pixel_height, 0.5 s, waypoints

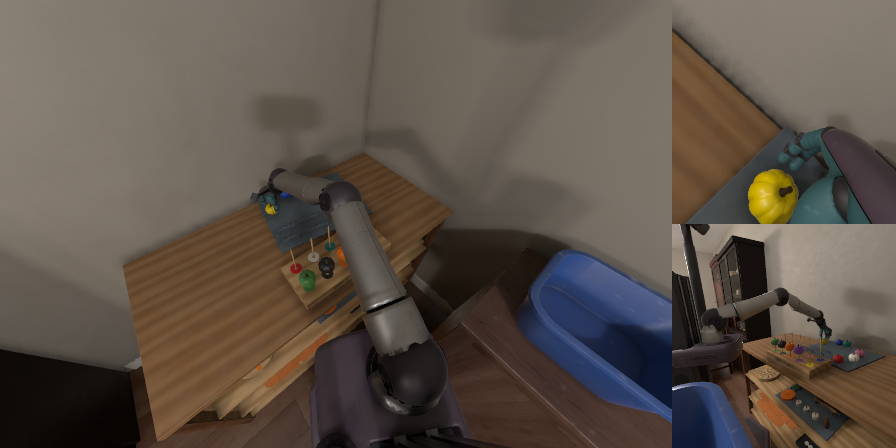R -286 715 694, 0 100 0, -71 0 70, 72, tips 15 3 124, 24 90 126, 6 90 125, -10 40 66, -21 39 59. Base. Head -8 50. Camera 760, 0 77 64, 100 0 0

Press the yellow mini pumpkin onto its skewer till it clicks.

R271207034500500500491t500506500i500497500m500495500r500500499l500500500
